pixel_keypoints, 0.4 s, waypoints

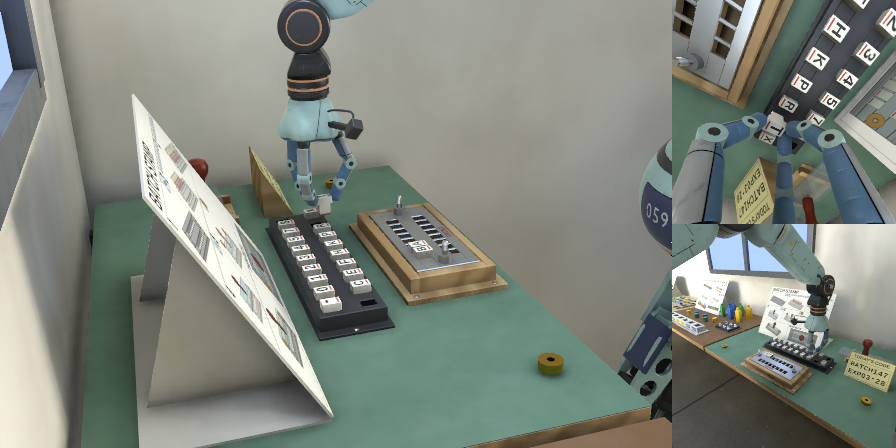R -32 -46 1188, 5 93 38, -97 14 -22, 19, tips 0 -31 148, 9 6 147, -9 6 148. Base. Camera 1307, -5 -92 -38

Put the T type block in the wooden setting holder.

R537346433547467434531470437t500505499i499496499m500498500
